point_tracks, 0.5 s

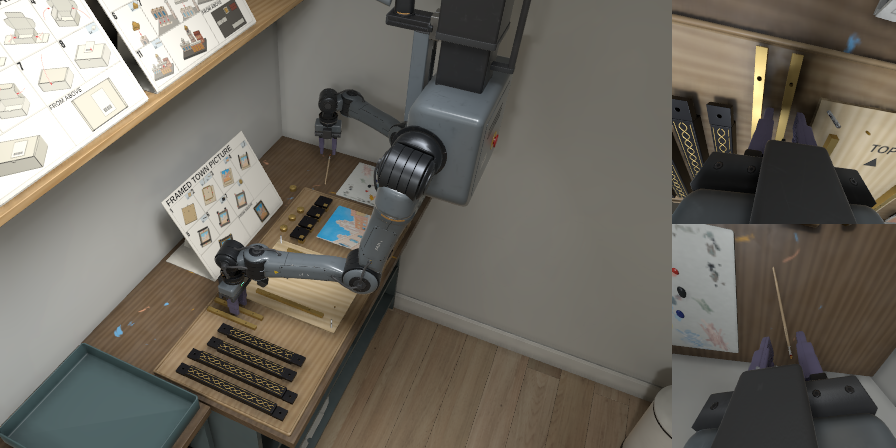R -30 -278 2191, -2 74 67, -100 -8 6, 35. L -287 239 1715, -2 74 67, 43 -61 67, 30. Base. Camera 1370, 2 -74 -68
0: (327.4, 121.5, 2.111)
1: (334.3, 149.4, 2.190)
2: (319.8, 148.4, 2.193)
10: (233.0, 276.8, 1.634)
11: (241.7, 298.6, 1.732)
12: (232.6, 310.5, 1.698)
base: (0.000, 0.000, 0.000)

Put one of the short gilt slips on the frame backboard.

0: (327.3, 121.5, 2.111)
1: (334.3, 149.5, 2.190)
2: (319.8, 148.4, 2.193)
10: (233.3, 278.6, 1.639)
11: (239.2, 303.7, 1.727)
12: (235.5, 308.4, 1.713)
